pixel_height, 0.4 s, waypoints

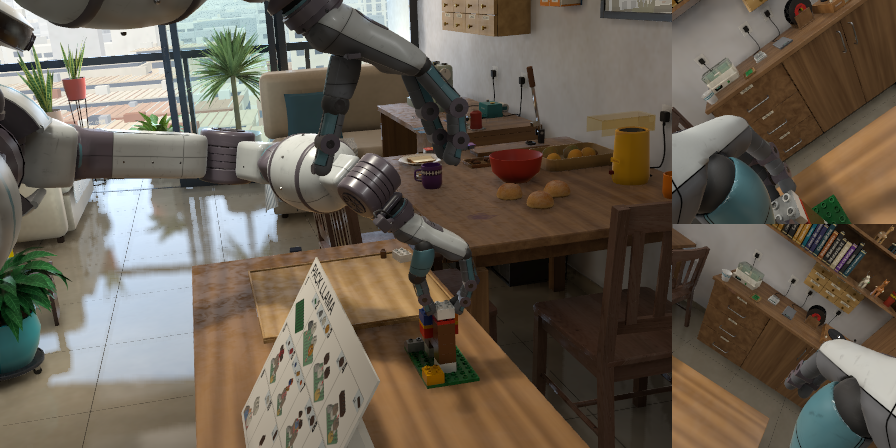R 41 183 828, 0 100 0, 98 0 21, 119, tips 21 -14 152, 30 130 154, 6 130 155. L 149 547 1228, 0 100 0, -99 0 -14, 26, tips 22 -34 153, 33 -80 154, 9 -79 154. Base. Camera 684, -2 30 95, 100 7 0

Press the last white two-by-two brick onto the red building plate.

R384152500500500500500t500500500 L443308125499500501486t502475492i498513496m499513495 B500500500
